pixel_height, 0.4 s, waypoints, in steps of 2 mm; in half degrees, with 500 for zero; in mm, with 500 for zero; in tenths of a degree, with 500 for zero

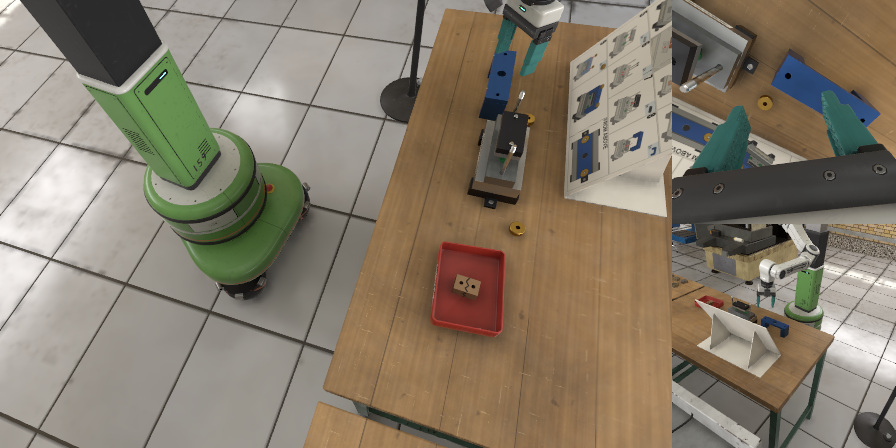R 322 576 694, -2 100 -6, -39 5 92, 73. Base. Camera 1561, -7 87 48, 100 8 0

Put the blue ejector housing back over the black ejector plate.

R506059467506412501500 B500500500
